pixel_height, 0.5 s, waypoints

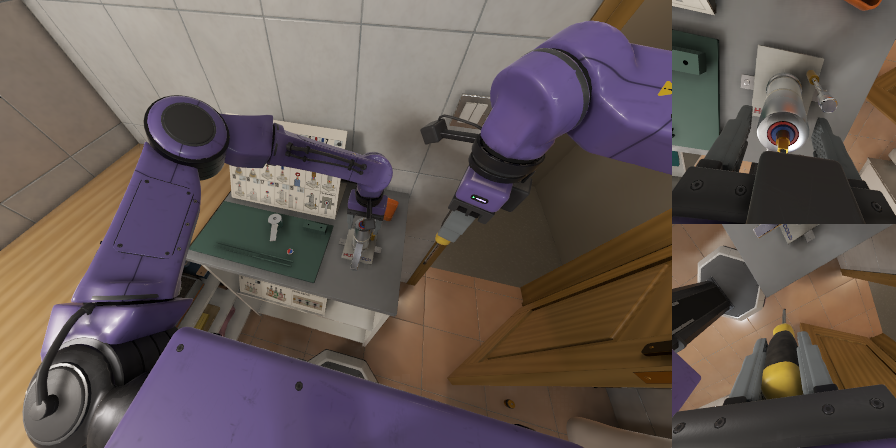R 194 304 215, 0 100 0, 55 0 83, 30. L 81 542 379, 0 100 0, 97 0 -25, 66. Base. Head 14 54. Camera 661, 0 81 58, 100 0 0

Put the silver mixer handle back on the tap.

R452224358500500500490 L352211177510496498500 B500500500 E499500
